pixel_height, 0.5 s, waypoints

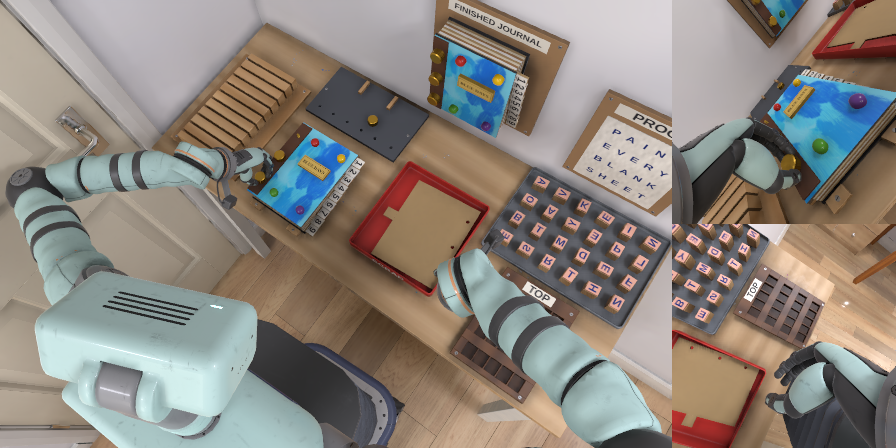R 73 867 227, -38 71 59, 39 71 -59, 20, tips 13 23 104, 20 56 105, 5 56 105. L -282 965 494, 0 100 -1, -68 -1 -73, 16, tips 11 -24 104, 20 -53 105, 5 -53 105. Base. Camera 1029, -12 92 36, 99 12 0

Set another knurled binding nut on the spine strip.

R442280162500500500501t500499500i500500500m500501500 L260176063500626499485t502488497i499505499m500508497 B500500500
